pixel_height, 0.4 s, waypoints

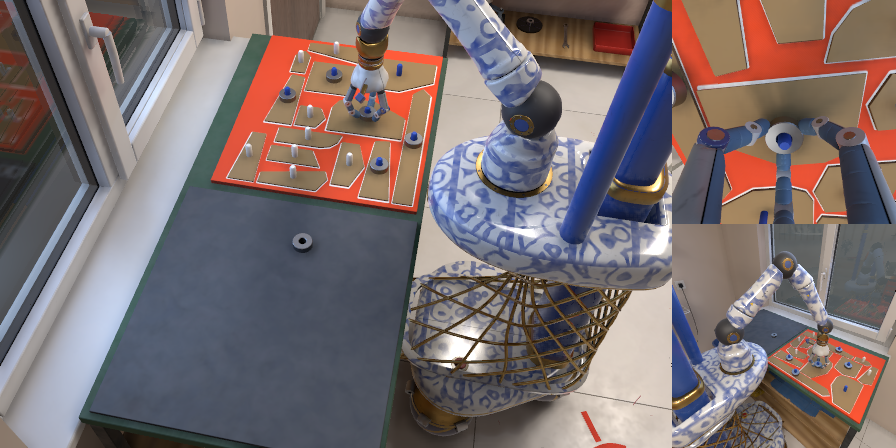R 82 1194 1314, -1 100 -1, -69 0 72, 37, tips 0 -26 146, 23 13 146, -23 13 146. Base. Camera 1233, 0 78 62, 100 0 0

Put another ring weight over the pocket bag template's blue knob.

R367112033500500500486t500514494i480490490m520489490 B500499500
